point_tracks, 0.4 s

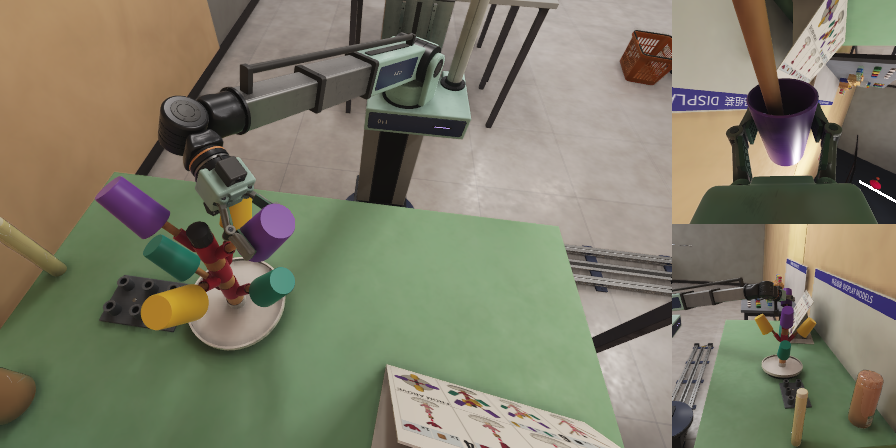R -106 24 512, 61 79 -9, 65 -42 64, 61. Base. Camera 815, 2 -58 -82
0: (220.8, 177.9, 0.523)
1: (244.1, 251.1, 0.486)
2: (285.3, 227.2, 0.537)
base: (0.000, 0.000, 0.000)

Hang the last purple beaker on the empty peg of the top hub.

0: (215.5, 186.7, 0.548)
1: (237.7, 256.7, 0.512)
2: (276.4, 234.3, 0.562)
